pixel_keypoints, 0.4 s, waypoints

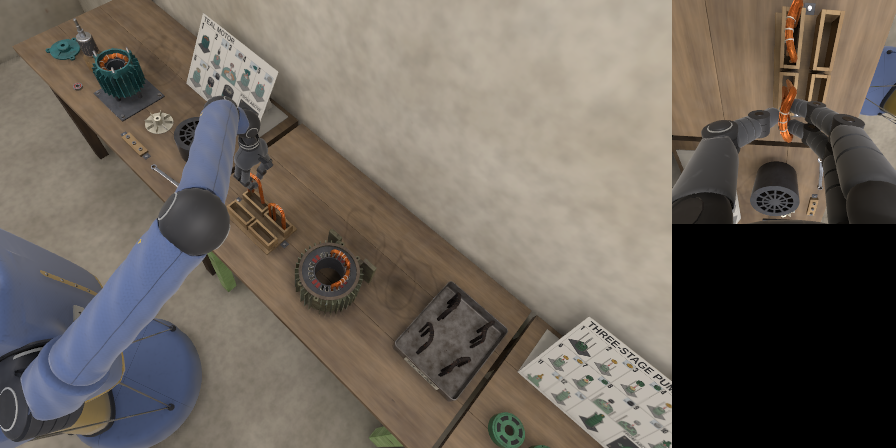R -264 -151 1391, -7 46 88, -69 62 -38, 9, tips 0 -16 176, 15 16 178, -15 15 178. Base. Camera 1360, 8 -47 -88

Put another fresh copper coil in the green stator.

R418379434423412438420418440t500519492i500484493m500485494 B500500500
